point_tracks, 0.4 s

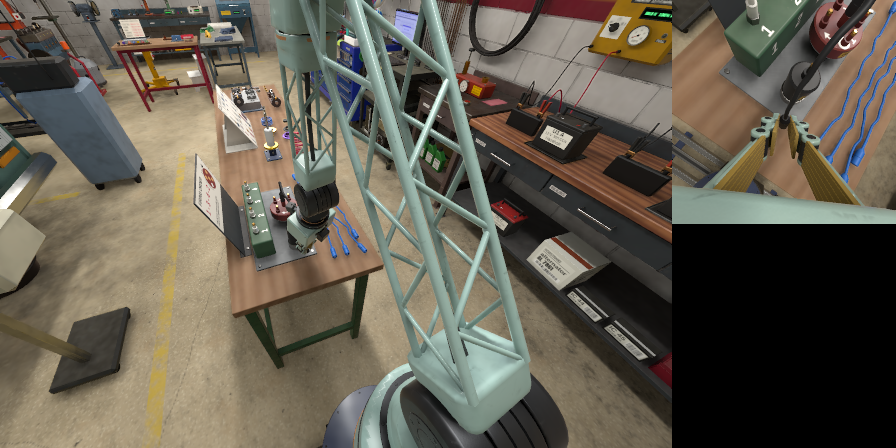R -108 80 894, -18 44 88, 65 -61 44, 18. Camera 1585, 0 -70 -72
0: (307.8, 231.6, 0.789)
1: (301.3, 248.7, 0.886)
2: (308.6, 241.8, 0.903)

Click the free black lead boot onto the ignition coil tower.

0: (308.5, 206.4, 0.738)
1: (295.7, 222.2, 0.835)
2: (299.7, 218.7, 0.846)
